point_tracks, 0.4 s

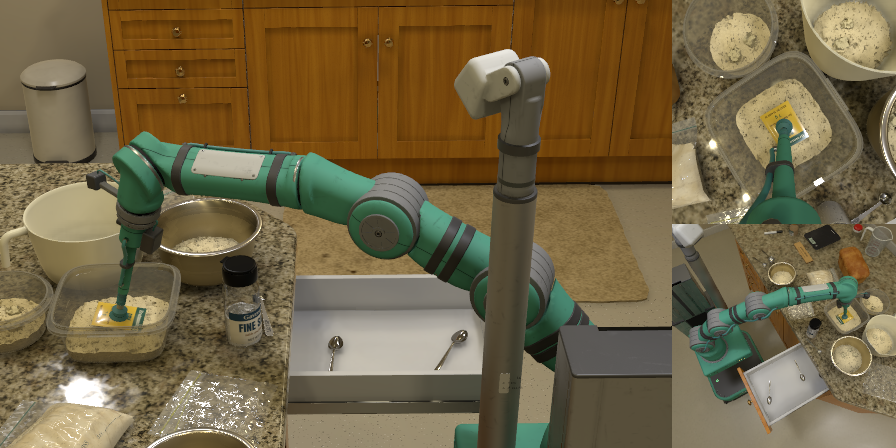R -365 154 1877, -25 79 56, 38 -45 81, 40. Camera 1262, -1 -86 -50
0: (127.8, 259.6, 1.810)
1: (107.8, 324.4, 1.853)
2: (126.8, 305.8, 1.901)

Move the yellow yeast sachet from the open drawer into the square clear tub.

0: (128.4, 259.2, 1.810)
1: (108.4, 324.0, 1.853)
2: (127.5, 305.5, 1.901)
